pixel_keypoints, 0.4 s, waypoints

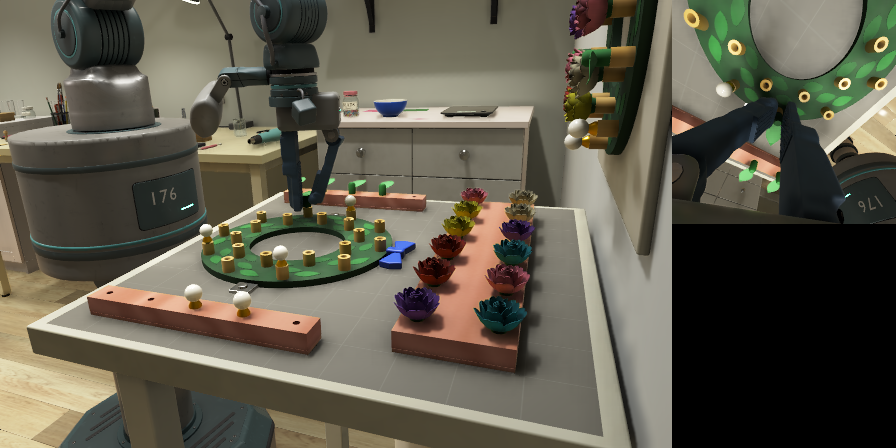R -48 -33 725, 5 95 31, -100 2 8, 10. Camera 1024, -5 -95 -31

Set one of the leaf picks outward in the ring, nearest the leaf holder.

R459337499481463499450465500
